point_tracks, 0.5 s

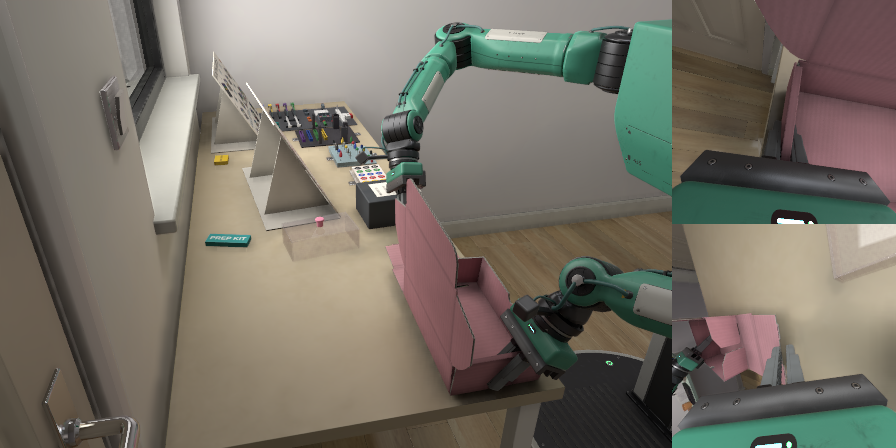R 149 -3 1118, 2 99 -11, -20 11 97, 8. L 245 238 805, -54 74 40, -21 -58 78, 9. Base. Camera 625, -3 -88 -48
0: (402.5, 166.9, 1.130)
1: (406.4, 221.0, 1.104)
2: (402.1, 222.4, 1.131)
10: (547.7, 325.5, 0.757)
11: (489.1, 369.2, 0.816)
12: (497.6, 384.3, 0.794)
base: (0.000, 0.000, 0.000)

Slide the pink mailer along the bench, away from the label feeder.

0: (397.8, 195.6, 1.153)
1: (407.7, 248.4, 1.125)
2: (404.9, 249.5, 1.144)
10: (547.1, 327.0, 0.760)
11: (489.7, 372.8, 0.815)
12: (495.5, 383.3, 0.799)
